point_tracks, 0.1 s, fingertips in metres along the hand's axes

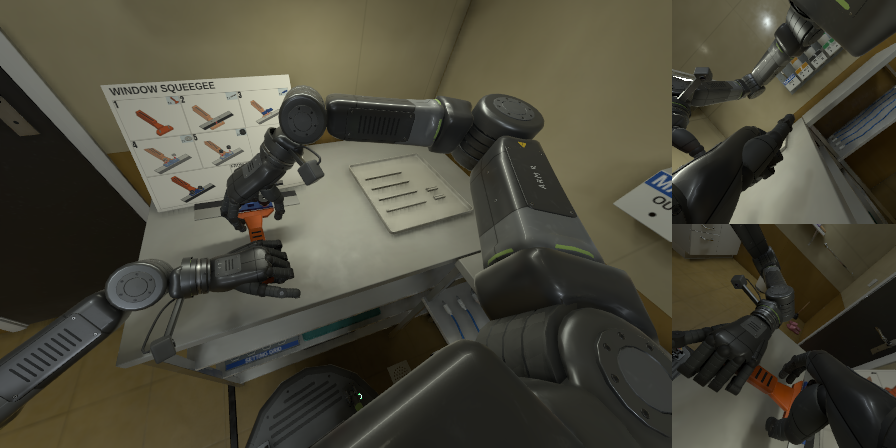R -155 -10 455, -7 61 79, -93 24 -27, 56, tips 15 11 124, 24 82 126, 7 83 126, -10 41 65, -22 40 58. L -100 113 451, 52 35 78, -80 52 30, 0, tips 68 -94 79, 22 -49 76, 5 -42 71, -12 -42 72, -30 -52 81. Base. Head -29 44. Camera 1288, 6 -63 -77
0: (244.1, 171.5, 0.360)
1: (277.6, 213.8, 0.465)
2: (239.2, 222.5, 0.445)
3 thumb: (0.015, 0.011, 0.124)
4 index: (0.024, 0.082, 0.126)
5 middle: (0.007, 0.083, 0.126)
6 ring: (-0.010, 0.041, 0.065)
7 little: (-0.022, 0.040, 0.058)
10: (233.2, 268.0, 0.357)
11: (281.6, 281.4, 0.454)
12: (288.9, 277.0, 0.448)
13 thumb: (0.068, -0.094, 0.079)
14 index: (0.022, -0.049, 0.076)
15 middle: (0.005, -0.042, 0.071)
16 ring: (-0.012, -0.042, 0.072)
17 little: (-0.030, -0.052, 0.081)
base: (0.000, 0.000, 0.000)
head: (-0.510, 0.773)

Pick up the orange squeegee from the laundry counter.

0: (250.0, 154.9, 0.343)
1: (289.0, 201.6, 0.451)
2: (237.5, 212.7, 0.424)
3 thumb: (0.015, -0.001, 0.124)
4 index: (0.024, 0.094, 0.126)
5 middle: (0.007, 0.095, 0.126)
6 ring: (-0.010, 0.040, 0.066)
10: (233.1, 268.2, 0.356)
11: (281.5, 281.4, 0.454)
12: (288.8, 277.0, 0.448)
13 thumb: (0.065, -0.096, 0.080)
14 index: (0.022, -0.048, 0.072)
15 middle: (0.005, -0.043, 0.067)
16 ring: (-0.012, -0.041, 0.068)
17 little: (-0.030, -0.051, 0.079)
head: (-0.512, 0.771)
